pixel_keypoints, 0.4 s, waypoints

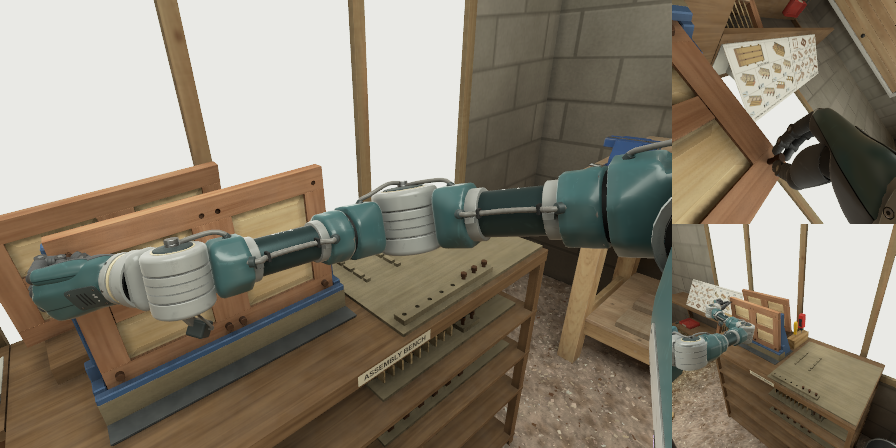R -364 56 533, -61 -39 69, -75 57 -34, 4, tips 15 37 124, 24 56 126, 6 57 125, -10 43 56, -22 41 51. Base. Camera 567, -8 -90 -43

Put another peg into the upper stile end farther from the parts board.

R251630503243553501229566504t502514495i498491497m499494497r500500500l501499501 B500500500
